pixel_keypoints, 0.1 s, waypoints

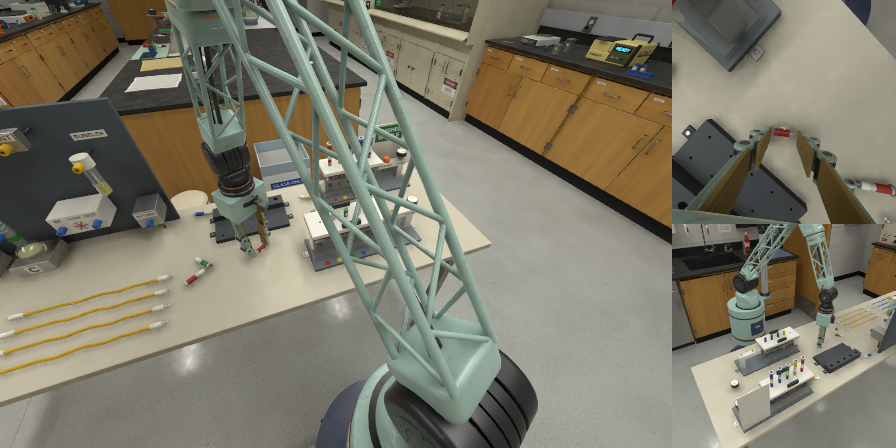R -264 68 854, 0 70 72, -56 59 -58, 52. Base. Camera 682, 0 -70 -71

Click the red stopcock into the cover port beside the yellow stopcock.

R411485489428514490412534489 B500500500
